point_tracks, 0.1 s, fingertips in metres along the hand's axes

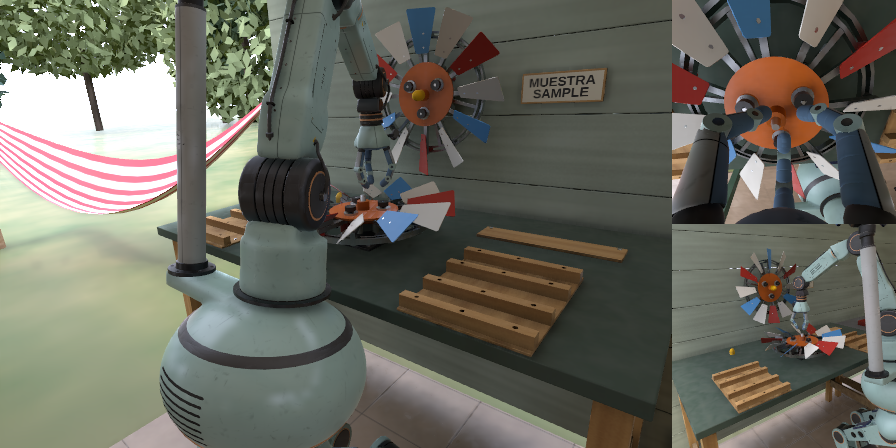R 101 -115 1108, 6 95 31, 18 30 -94, 34, tips 0 -25 146, 22 13 146, -22 13 147. Base. Camera 390, -6 -95 -31
0: (370.8, 135.3, 1.071)
1: (369.7, 178.5, 1.133)
2: (375.0, 182.5, 1.082)
3 thumb: (0.000, -0.025, 0.146)
4 index: (0.022, 0.013, 0.146)
5 middle: (-0.022, 0.013, 0.147)
base: (0.000, 0.000, 0.000)

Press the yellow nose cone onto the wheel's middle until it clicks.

0: (370.5, 135.4, 1.071)
1: (369.5, 178.6, 1.134)
2: (374.9, 182.5, 1.083)
4 index: (0.022, 0.012, 0.146)
base: (0.000, 0.022, -0.002)
